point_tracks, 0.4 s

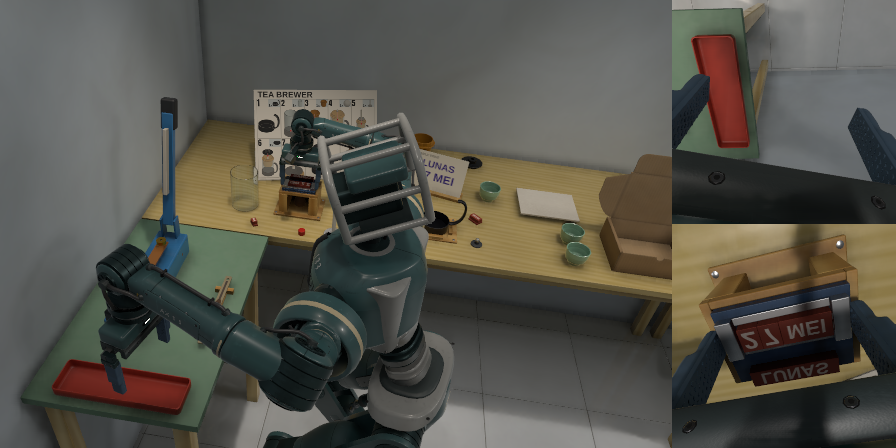R -112 -129 1828, -8 79 61, -99 -14 6, 97. L -330 232 1006, -7 79 61, -38 55 -74, 110. Base. Camera 1897, 7 -79 -61
0: (300.5, 148.0, 1.754)
1: (317.4, 184.1, 1.824)
2: (280.4, 178.8, 1.831)
10: (131.4, 309.8, 0.933)
11: (116.4, 387.5, 0.958)
12: (164.3, 332.6, 1.055)
base: (0.000, 0.000, 0.000)

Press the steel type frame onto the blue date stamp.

0: (300.2, 146.0, 1.751)
1: (315.0, 181.9, 1.821)
2: (282.5, 177.4, 1.827)
10: (131.1, 309.1, 0.933)
11: (116.2, 386.9, 0.958)
12: (164.0, 332.1, 1.055)
